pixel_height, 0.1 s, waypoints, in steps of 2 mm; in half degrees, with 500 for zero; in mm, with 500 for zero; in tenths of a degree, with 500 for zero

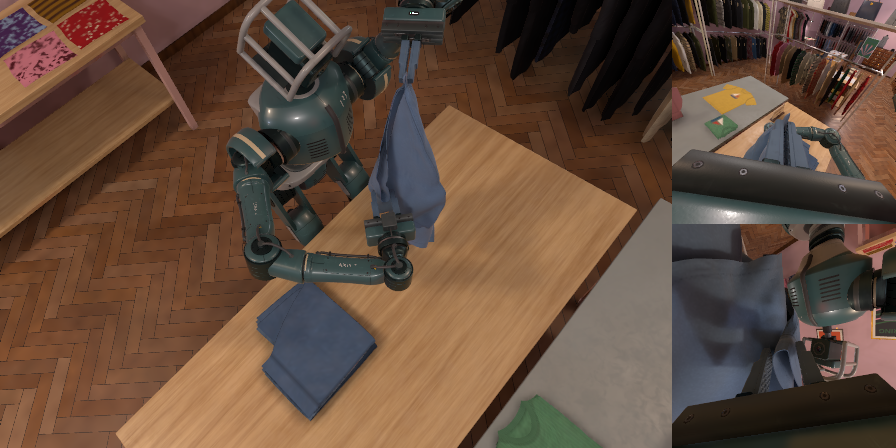R -7 966 605, -11 5 99, -99 0 -11, 33. L 50 633 653, -20 34 -92, -98 1 21, 4. Base. Camera 2135, -11 87 48, 99 12 0

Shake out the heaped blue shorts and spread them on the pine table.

R382195585499501501484 L405074752500500500496 B500500500
